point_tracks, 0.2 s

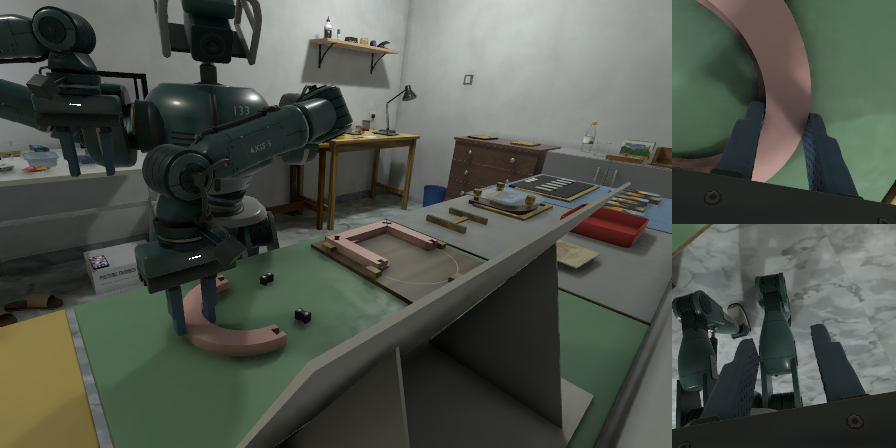R -423 -97 600, -6 93 36, -93 8 -36, 41. L -198 133 486, -5 93 36, -73 21 -65, 31. Base. Camera 337, 6 -93 -36
0: (77.0, 93.8, 0.556)
1: (112.1, 167.0, 0.611)
2: (70.6, 167.8, 0.589)
10: (185.3, 239.9, 0.442)
11: (175.2, 325.0, 0.469)
12: (211.4, 311.1, 0.502)
base: (0.000, 0.000, 0.000)

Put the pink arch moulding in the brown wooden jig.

10: (184.8, 235.6, 0.440)
11: (180.0, 319.4, 0.471)
12: (206.4, 309.4, 0.495)
